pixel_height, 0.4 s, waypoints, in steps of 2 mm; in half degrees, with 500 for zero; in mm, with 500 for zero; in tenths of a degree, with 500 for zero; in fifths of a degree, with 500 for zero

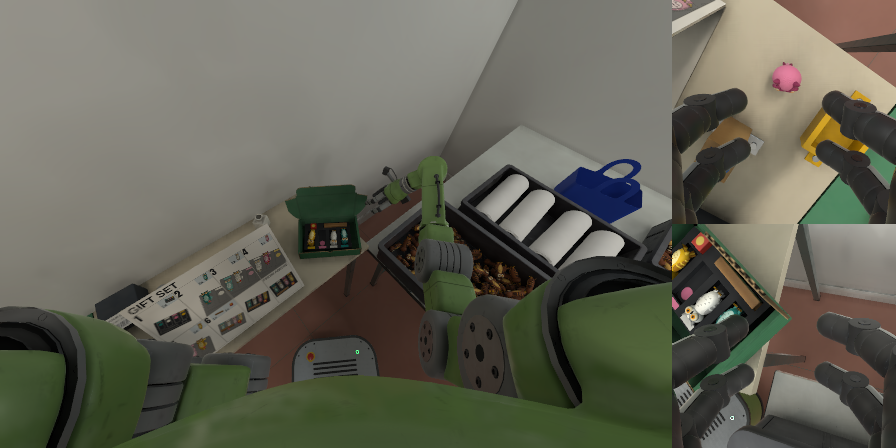R 150 691 528, -55 82 17, 57 21 79, 42, tips 18 -29 147, 18 29 147, -18 29 147, -18 -29 147. L -560 731 -38, 16 98 -6, -34 0 -94, 46, tips 18 31 147, 18 -31 147, -18 -31 147, -18 31 146. Base. Head -5 58. Camera 1656, 0 85 53, 100 0 0

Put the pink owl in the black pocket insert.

R374201483500500500501t500500500i500500500m500500500r500500500 L144378429500506500501t500500500i500500499m500500500r500500500 B500500500
